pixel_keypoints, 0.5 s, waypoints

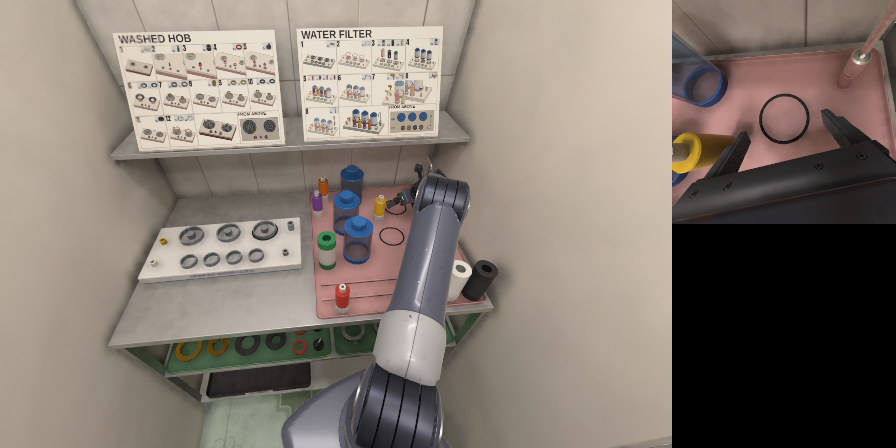R 257 -86 1058, -24 19 95, 92 -27 29, 104. Base. Camera 738, 0 -71 -70

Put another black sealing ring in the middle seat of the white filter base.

R580453504550472505577460504 B500500500
